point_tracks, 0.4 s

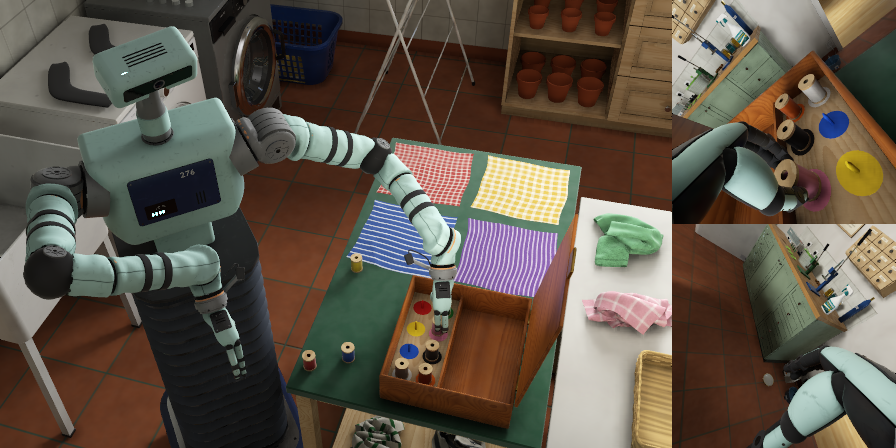R -210 269 1581, 5 72 70, 39 63 -67, 81, tips 13 -10 103, 18 89 104, 3 90 105. L 246 235 1850, 4 72 70, -4 -69 72, 25, tips 13 -21 105, 17 -58 105, 3 -58 105. Base. Camera 1550, -5 -72 -69
0: (224.0, 316.9, 1.497)
1: (225.5, 336.1, 1.615)
2: (240.2, 372.5, 1.547)
3: (0.013, -0.010, 0.103)
4: (0.018, 0.089, 0.104)
5: (0.003, 0.090, 0.105)
10: (439.9, 287.8, 1.766)
11: (436.1, 313.4, 1.866)
12: (438.6, 328.2, 1.834)
13: (0.013, -0.021, 0.105)
14: (0.017, -0.058, 0.105)
15: (0.003, -0.058, 0.105)
base: (0.000, 0.000, 0.000)

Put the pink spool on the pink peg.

10: (439.8, 290.7, 1.774)
11: (436.5, 318.4, 1.868)
12: (438.2, 328.2, 1.847)
13: (0.014, -0.031, 0.102)
14: (0.017, -0.053, 0.104)
15: (0.003, -0.053, 0.104)
